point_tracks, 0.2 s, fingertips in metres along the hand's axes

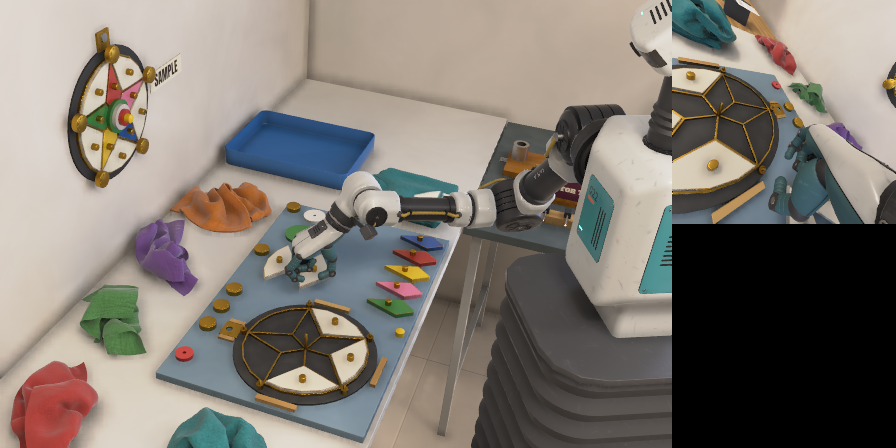R -53 120 1719, -6 84 55, -96 11 -27, 15, tips 18 25 106, 17 68 108, 7 43 74, -10 40 66, -22 39 59. Base. Camera 1938, 5 -83 -55
0: (312.3, 232.7, 1.654)
1: (317.8, 279.0, 1.724)
2: (301.8, 281.2, 1.714)
3 thumb: (0.018, 0.025, 0.106)
4 index: (0.017, 0.068, 0.108)
5 middle: (0.007, 0.043, 0.074)
6 ring: (-0.010, 0.040, 0.066)
7 little: (-0.022, 0.039, 0.059)
base: (0.000, 0.000, 0.000)

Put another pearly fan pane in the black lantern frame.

0: (314.6, 219.6, 1.711)
1: (320.4, 265.6, 1.779)
2: (304.2, 265.9, 1.775)
3 thumb: (0.017, 0.025, 0.107)
5 middle: (0.007, 0.044, 0.073)
7 little: (-0.022, 0.039, 0.060)
